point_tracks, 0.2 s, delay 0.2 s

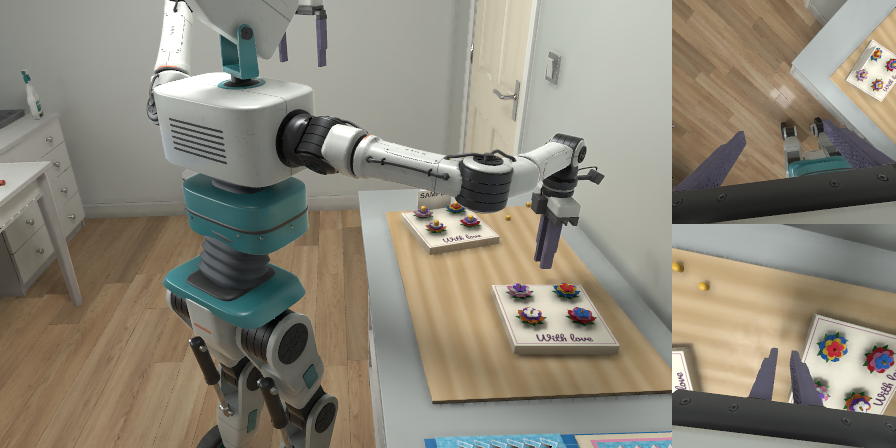R 466 80 1210, 0 89 46, 7 46 -89, 21. L -92 -450 1469, 3 89 46, 79 26 -56, 128. Base. Camera 1560, -3 -89 -46
0: (552.2, 210.7, 1.155)
1: (538.6, 254.0, 1.228)
2: (546.0, 263.4, 1.192)
10: (298.4, 11.6, 1.414)
11: (322.3, 61.0, 1.428)
12: (281.5, 56.1, 1.511)
base: (0.000, 0.000, 0.000)

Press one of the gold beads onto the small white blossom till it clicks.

0: (554.1, 198.5, 1.238)
1: (543.2, 239.5, 1.312)
2: (551.1, 247.9, 1.276)
10: (298.5, 11.6, 1.414)
11: (322.4, 61.0, 1.428)
12: (281.5, 56.1, 1.511)
